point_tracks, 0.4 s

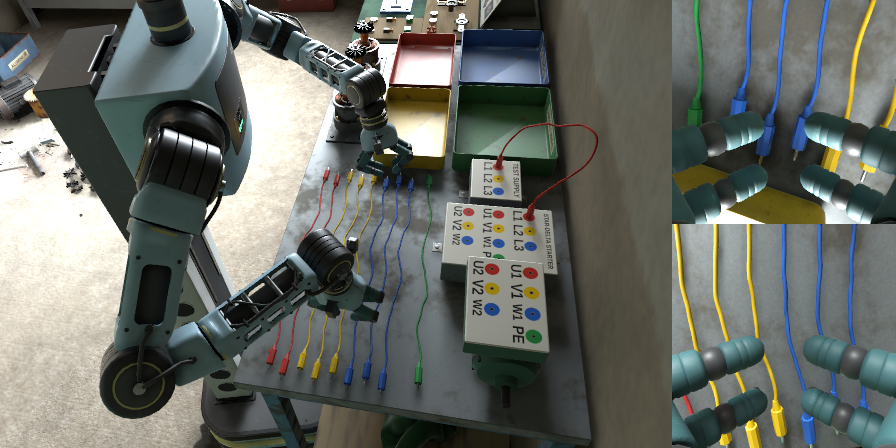R 26 159 962, 19 49 85, 93 17 -31, 20, tips 19 -18 109, 19 18 109, -19 18 109, -19 -18 109. L 127 -120 1216, 29 78 56, -96 20 21, 21, tips 19 18 109, 19 -18 109, -19 -18 109, -19 18 109. Base. Camera 894, -9 -66 -75
0: (336.9, 282.4, 0.860)
1: (338.9, 304.9, 0.969)
2: (358.9, 309.6, 0.956)
3: (0.019, -0.018, 0.109)
4: (0.019, 0.018, 0.109)
5: (-0.019, 0.018, 0.109)
6: (-0.019, -0.018, 0.109)
10: (375.9, 128.5, 1.149)
11: (379.7, 174.8, 1.221)
12: (396.4, 170.9, 1.212)
13: (0.019, 0.018, 0.109)
14: (0.019, -0.018, 0.109)
15: (-0.019, -0.018, 0.109)
16: (-0.019, 0.018, 0.109)
base: (0.000, 0.000, 0.000)

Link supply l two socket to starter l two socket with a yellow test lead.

0: (327.9, 306.6, 0.864)
1: (324.2, 338.3, 0.959)
2: (345.2, 341.2, 0.951)
3: (0.019, -0.019, 0.109)
10: (372.1, 139.3, 1.149)
11: (366.7, 178.2, 1.241)
12: (383.2, 178.8, 1.233)
13: (0.019, 0.019, 0.109)
14: (0.019, -0.019, 0.109)
